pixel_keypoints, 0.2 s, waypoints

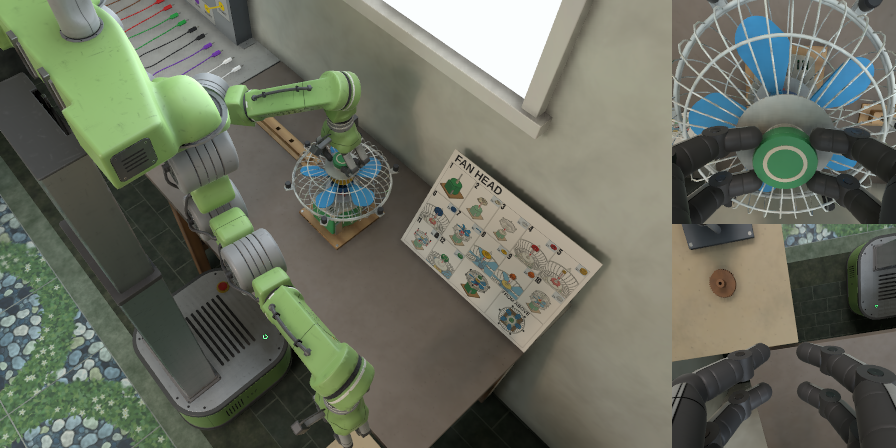R 9 356 1055, 0 54 84, -55 -70 45, 20, tips 19 -18 146, 18 18 147, -18 19 147, -18 -18 147. L 17 -151 1423, 4 50 87, -68 -62 39, 32, tips 19 25 130, 18 -23 130, -18 -24 130, -18 25 131. Base. Camera 1350, 0 -54 -84

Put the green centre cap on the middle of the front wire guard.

R504763500511807499497775501t500501500i500500500m500499499r500500499 L504363503501403501511416505t500498499i500505498m500506498r500493498 B500500500
